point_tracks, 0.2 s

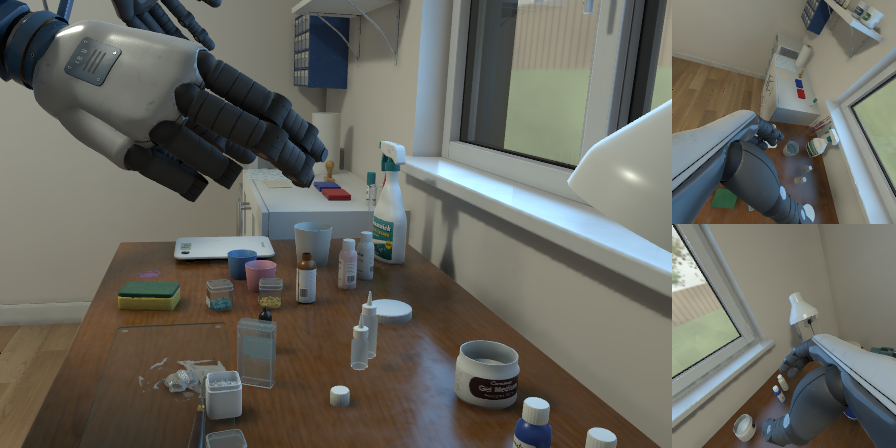R -63 -65 563, 66 45 61, 61 16 -78, 88, tips 22 13 177, 33 121 178, 9 122 178, -14 57 94, -30 55 85. L -221 -342 1042, 79 60 12, 28 -19 -94, 136, tips 21 15 175, 30 -148 177, 6 -149 178, -18 -150 173, -40 -147 146. Camera 397, 4 -97 -23
0: (158.7, 74.9, 0.491)
1: (238.5, 148.4, 0.605)
2: (299.6, 156.9, 0.521)
3: (0.022, 0.013, 0.177)
4: (0.033, 0.121, 0.178)
5: (0.009, 0.122, 0.178)
6: (-0.014, 0.057, 0.094)
7: (-0.030, 0.055, 0.085)
10: (147.8, -23.0, 1.028)
11: (209.9, -1.8, 0.968)
12: (202.3, 43.8, 1.115)
13: (0.021, 0.015, 0.175)
14: (0.030, -0.148, 0.177)
15: (0.006, -0.149, 0.178)
16: (-0.018, -0.150, 0.173)
17: (-0.040, -0.147, 0.146)

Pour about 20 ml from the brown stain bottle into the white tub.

0: (176.3, 89.9, 0.541)
1: (242.1, 157.4, 0.657)
2: (300.6, 167.0, 0.577)
3: (0.022, 0.012, 0.177)
4: (0.034, 0.121, 0.178)
5: (0.009, 0.121, 0.178)
6: (-0.015, 0.057, 0.095)
7: (-0.030, 0.055, 0.084)
10: (147.7, -22.5, 1.028)
11: (209.8, -1.4, 0.969)
12: (202.3, 44.2, 1.116)
